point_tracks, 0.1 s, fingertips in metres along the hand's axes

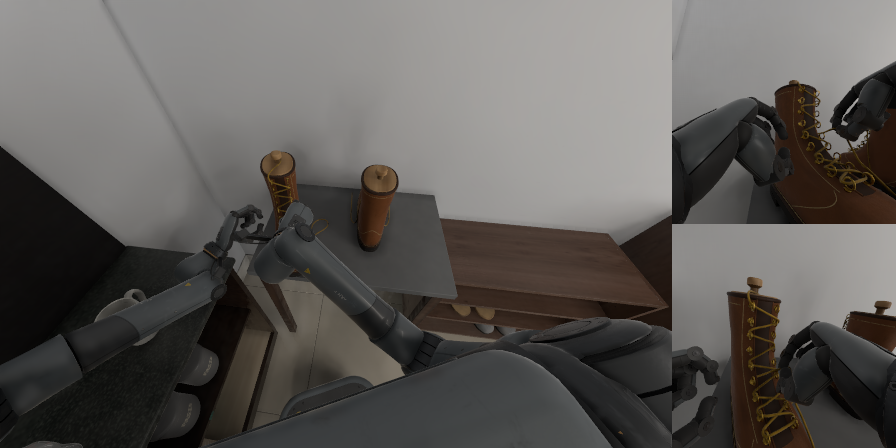R -126 -21 644, -26 1 97, 52 -84 15, 0, tips 17 40 108, 24 50 109, 6 44 66, -13 42 58. L -219 -11 669, 77 -19 61, 14 98 12, 3, tips 17 -32 108, 25 -60 109, 6 -44 75, -13 -40 67. Base. Camera 630, 0 -65 -76
0: (294.5, 213.3, 0.528)
1: (289.1, 218.5, 0.642)
2: (292.9, 212.6, 0.645)
3 thumb: (0.017, 0.040, 0.108)
4 index: (0.024, 0.050, 0.109)
5 middle: (0.006, 0.044, 0.066)
6 ring: (-0.013, 0.042, 0.058)
10: (217.9, 227.5, 0.597)
11: (262.3, 223.3, 0.671)
12: (260.9, 215.6, 0.668)
13 thumb: (0.017, -0.032, 0.108)
14 index: (0.025, -0.060, 0.109)
15 middle: (0.006, -0.044, 0.075)
16 ring: (-0.013, -0.040, 0.067)
base: (0.000, 0.000, 0.000)

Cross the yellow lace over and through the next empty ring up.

0: (295.6, 214.5, 0.530)
1: (289.4, 218.8, 0.644)
2: (293.3, 213.1, 0.647)
3 thumb: (0.018, 0.044, 0.106)
4 index: (0.024, 0.046, 0.107)
10: (217.6, 227.4, 0.597)
11: (262.1, 223.2, 0.671)
12: (260.7, 215.6, 0.668)
13 thumb: (0.018, -0.033, 0.108)
14 index: (0.025, -0.061, 0.109)
